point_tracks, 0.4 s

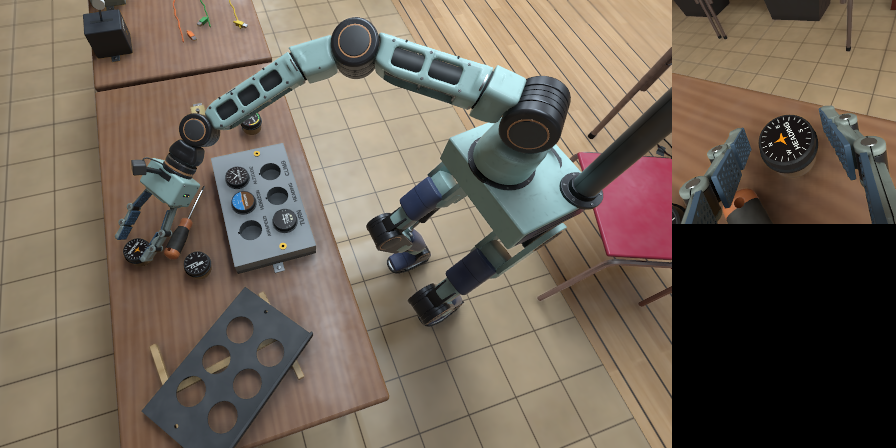R -431 39 872, -55 82 17, -78 -57 24, 70. Base. Camera 874, 6 -46 -89
0: (162.2, 194.8, 0.852)
1: (149.8, 253.3, 0.861)
2: (122.2, 229.1, 0.882)
base: (0.000, 0.000, 0.000)

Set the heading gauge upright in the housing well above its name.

0: (162.8, 196.1, 0.856)
1: (150.4, 254.2, 0.865)
2: (123.0, 230.1, 0.887)
